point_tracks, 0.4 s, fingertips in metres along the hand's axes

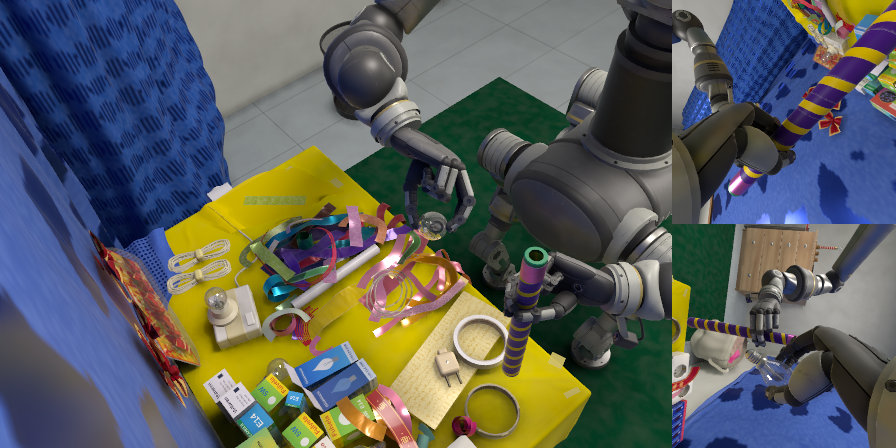R 121 -3 674, -7 100 -3, 93 5 -37, 30, tips 12 16 105, 20 59 106, 5 60 105, -9 35 47, -18 35 43. L 216 104 661, -81 41 -42, 58 59 -56, 0, tips 12 -32 103, 19 -45 104, 5 -42 103, -8 -37 47, -18 -35 43. Camera 879, -11 -63 -77
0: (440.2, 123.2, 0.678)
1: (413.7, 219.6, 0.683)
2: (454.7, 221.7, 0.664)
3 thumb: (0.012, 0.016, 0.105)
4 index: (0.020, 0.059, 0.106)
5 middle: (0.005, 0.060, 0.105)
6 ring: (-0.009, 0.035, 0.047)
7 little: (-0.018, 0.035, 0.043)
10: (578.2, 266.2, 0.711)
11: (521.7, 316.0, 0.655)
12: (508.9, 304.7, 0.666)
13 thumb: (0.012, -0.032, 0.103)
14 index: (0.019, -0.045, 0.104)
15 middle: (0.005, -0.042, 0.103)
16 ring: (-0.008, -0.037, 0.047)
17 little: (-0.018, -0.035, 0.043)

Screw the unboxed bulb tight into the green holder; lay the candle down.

0: (456.5, 78.9, 0.641)
1: (446.0, 176.1, 0.609)
2: (479.2, 173.1, 0.600)
3 thumb: (0.013, 0.031, 0.102)
4 index: (0.019, 0.052, 0.104)
5 middle: (0.005, 0.053, 0.103)
10: (578.2, 266.0, 0.711)
11: (521.6, 315.9, 0.655)
12: (508.8, 304.6, 0.666)
13 thumb: (0.013, -0.043, 0.099)
14 index: (0.018, -0.038, 0.101)
15 middle: (0.005, -0.040, 0.102)
16 ring: (-0.008, -0.036, 0.047)
